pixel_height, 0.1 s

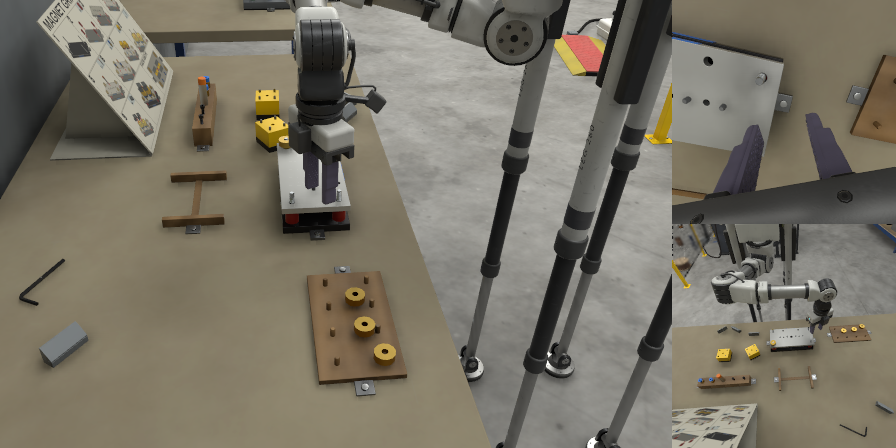R -15 515 815, 0 100 0, 53 0 -85, 40. Base. Camera 608, 1 58 81, 100 -2 0

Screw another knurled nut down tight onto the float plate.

R328202094500451500500 B500500500
